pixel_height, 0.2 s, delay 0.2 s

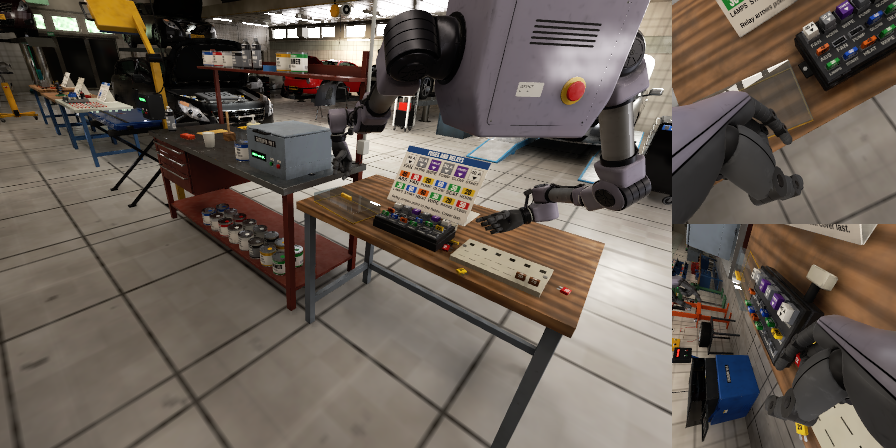R 566 498 1035, -88 -2 -47, -38 60 71, 19, tips 15 23 124, 23 70 125, 5 44 74, -11 40 66, -27 38 59. L 29 414 1258, -27 82 -51, -57 -56 -60, 24, tips 15 -20 124, 23 -73 125, 5 -44 74, -11 -40 66, -27 -38 59. Base. Camera 631, 2 46 89, 100 -4 0

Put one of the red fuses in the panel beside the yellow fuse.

R501228127430528506499t499500500i500500500m500500499r500500500l500500500 L338174217500500500501t500500500i500500500m500500501r500500500l500500499 B500500500
